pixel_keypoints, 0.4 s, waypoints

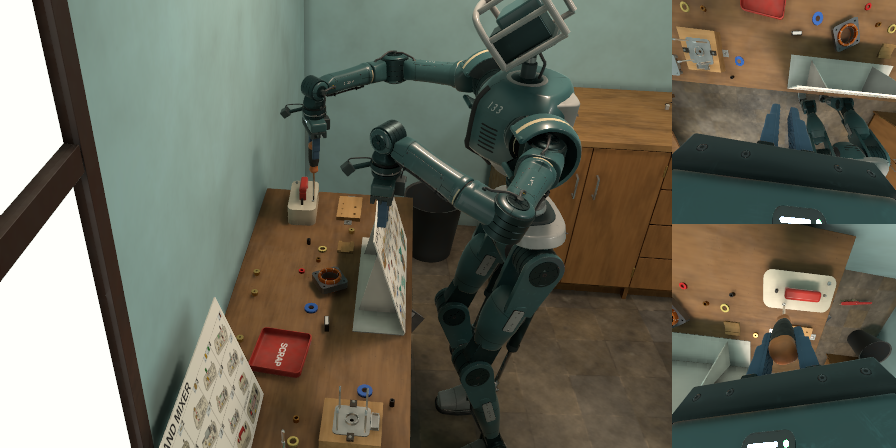R -66 -217 2157, -2 82 57, -28 -55 79, 29. L 106 -10 1618, -2 83 56, 22 -55 81, 13. Base. Camera 1275, 2 -82 -56

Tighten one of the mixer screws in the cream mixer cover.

R477342502477398507477393497 L548423500
